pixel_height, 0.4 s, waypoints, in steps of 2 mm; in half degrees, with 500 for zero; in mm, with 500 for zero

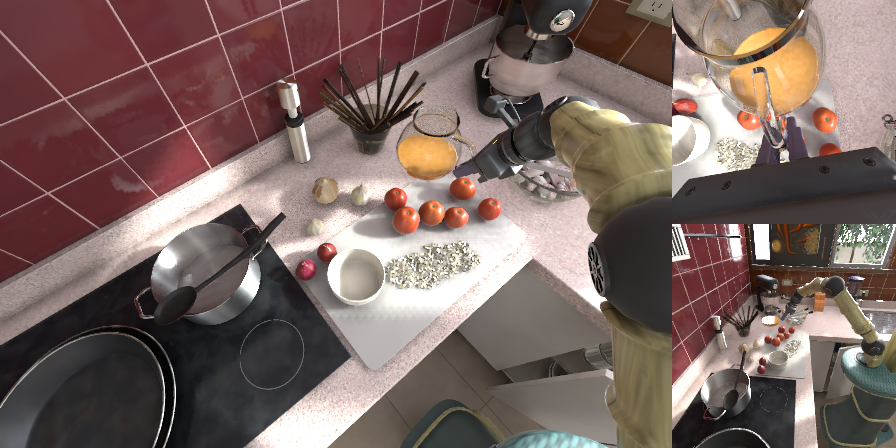R 243 516 441, -37 85 37, 72 1 69, 11. Camera 1602, -5 85 52, 100 6 0

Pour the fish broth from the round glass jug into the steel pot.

R425187550499495505490
